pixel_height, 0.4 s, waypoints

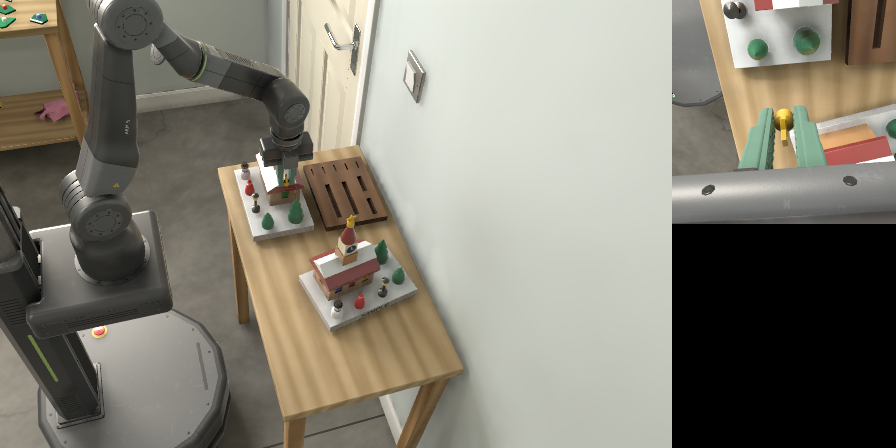R -38 1060 1001, 0 100 -1, 96 0 30, 15. Base. Camera 1273, 6 77 64, 100 -7 0

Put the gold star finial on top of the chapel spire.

R281132259501499500495 B500500500
